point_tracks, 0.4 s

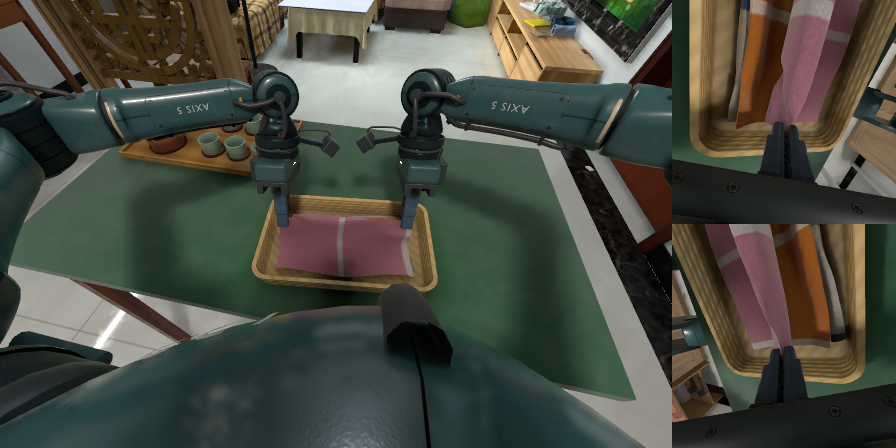R 127 -6 495, -2 86 51, 7 -51 86, 3. L -96 -10 506, -3 86 51, -7 51 -86, 3. Base. Head 12 52. Camera 455, 0 -62 -79
0: (416.9, 154.0, 0.433)
1: (406.4, 222.8, 0.485)
2: (404.5, 216.5, 0.504)
10: (277.9, 153.3, 0.444)
11: (281.3, 220.7, 0.496)
12: (284.3, 214.5, 0.516)
base: (0.000, 0.000, 0.000)
head: (0.210, 0.907)

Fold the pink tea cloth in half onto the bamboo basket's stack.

0: (422.9, 149.7, 0.399)
1: (411.1, 225.0, 0.448)
2: (408.7, 217.8, 0.470)
10: (272.3, 149.3, 0.415)
11: (276.3, 222.2, 0.464)
12: (279.8, 215.4, 0.485)
